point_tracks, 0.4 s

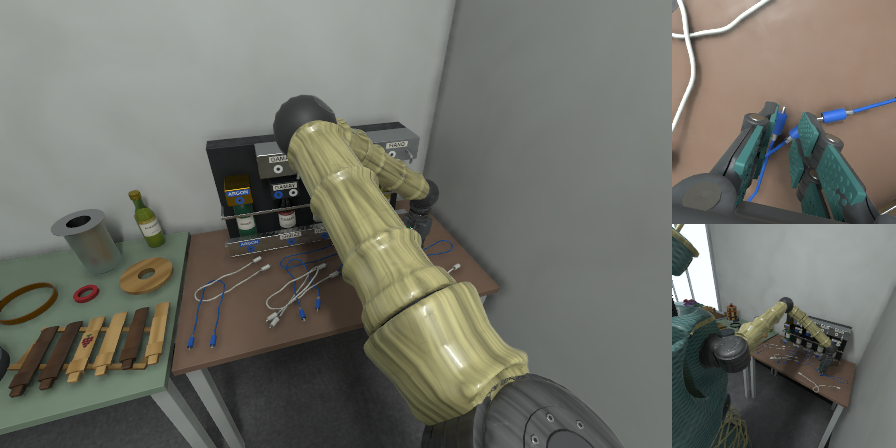R 250 101 1028, -5 83 55, -77 -38 51, 24. Base. Head -42 37. Camera 762, 0 -80 -60
0: (415.6, 223.3, 0.962)
1: (414.5, 255.5, 1.017)
2: (403.0, 249.9, 1.040)
base: (0.000, 0.000, 0.000)
head: (-0.734, 0.646)

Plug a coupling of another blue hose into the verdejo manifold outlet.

0: (411.3, 235.2, 0.966)
1: (410.8, 266.4, 1.022)
2: (399.5, 260.5, 1.045)
head: (-0.732, 0.646)
